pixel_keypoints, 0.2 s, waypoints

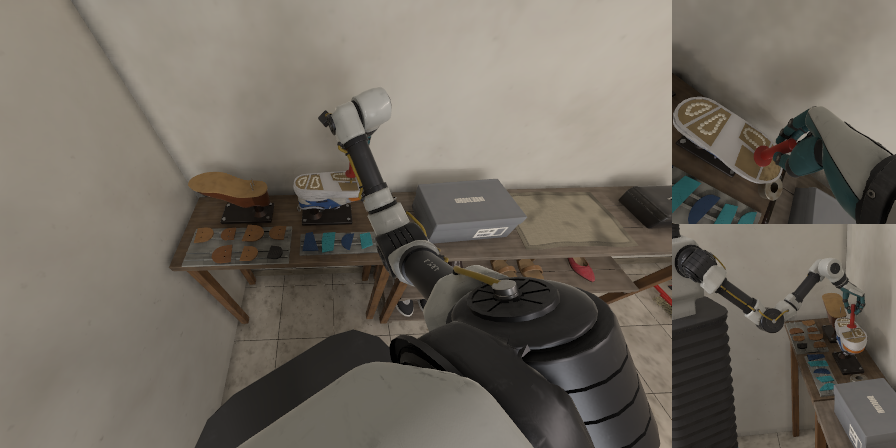R 51 -210 741, 0 62 79, -12 -78 61, 10, tips 15 34 124, 22 60 125, 4 58 125, -12 54 122, -27 56 109. Base. Head -30 52. Camera 754, 0 -62 -79

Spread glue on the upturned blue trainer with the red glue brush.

R513341503511400506511394498t501524490i498483492m500491495r500500500l500500500 B500500500 E500500
